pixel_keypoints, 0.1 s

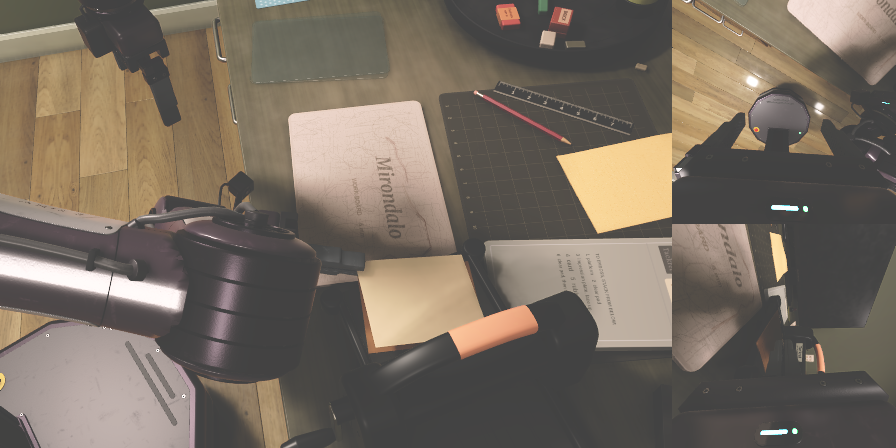R 21 46 785, 99 13 9, 15 -55 -82, 1. L -229 -167 807, 4 56 83, 59 66 -47, 110. Camera 1507, -4 -56 -83

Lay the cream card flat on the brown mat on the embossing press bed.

R415548514514571511516561516 L280169501336339500288249500
